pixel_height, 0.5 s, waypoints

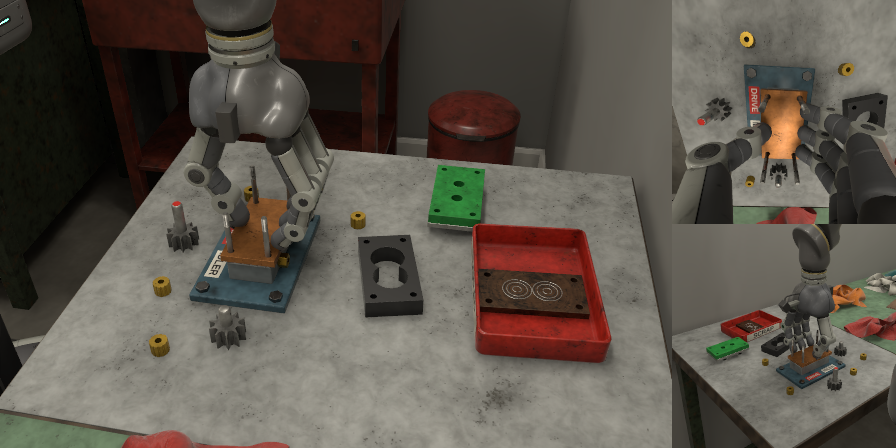R -89 445 613, 2 100 0, 98 -2 -21, 33, tips 0 -28 176, 30 28 178, 0 28 178, -30 28 178. Base. Camera 512, -2 60 80, 100 3 0

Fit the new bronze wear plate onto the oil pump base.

R262212064500500500503t500495500i500503500m500504500r500504500 B500500500
